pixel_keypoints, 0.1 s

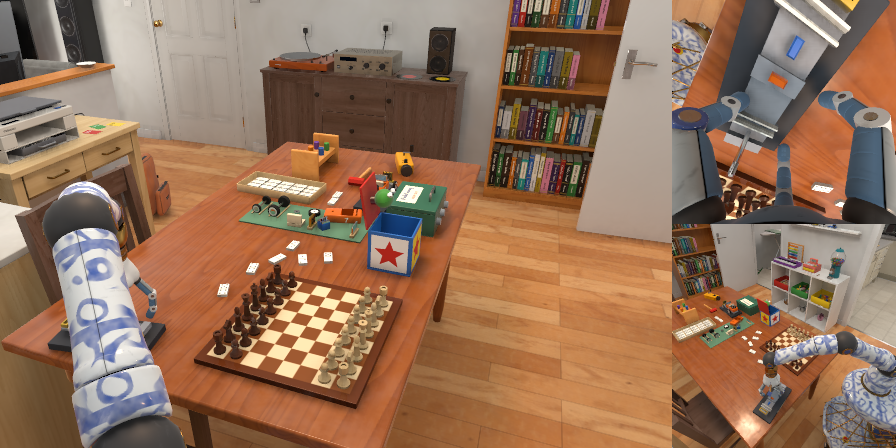R -472 207 1155, -1 90 44, 19 -43 88, 87, tips 0 -51 146, 45 26 147, -45 26 147. Base. Camera 760, 0 -89 -46

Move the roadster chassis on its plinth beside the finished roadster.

R280575503281659515301624497t500512501i490494500m510494500 B500500500
